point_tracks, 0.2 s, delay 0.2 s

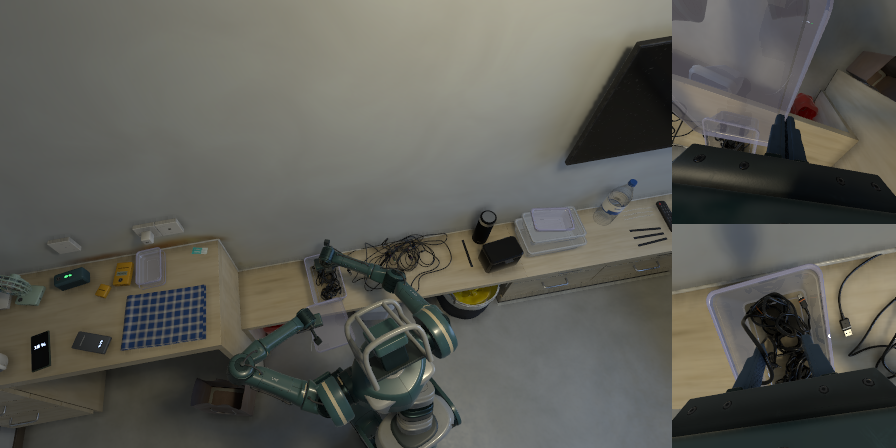R -45 209 2095, -4 37 93, 97 -21 13, 49. L -107 429 1853, 3 37 93, -95 28 -9, 1. Base. Camera 1998, -7 -50 -86
0: (325.9, 260.2, 1.984)
1: (318.2, 269.3, 2.091)
2: (332.5, 266.0, 2.100)
10: (306.7, 321.4, 1.741)
11: (306.7, 327.1, 1.852)
12: (311.6, 325.5, 1.854)
base: (0.000, 0.000, 0.000)

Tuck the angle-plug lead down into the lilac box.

0: (322.1, 253.7, 1.960)
1: (309.9, 264.1, 2.064)
2: (333.0, 259.0, 2.079)
10: (306.7, 321.5, 1.741)
11: (306.8, 327.1, 1.852)
12: (311.5, 325.6, 1.853)
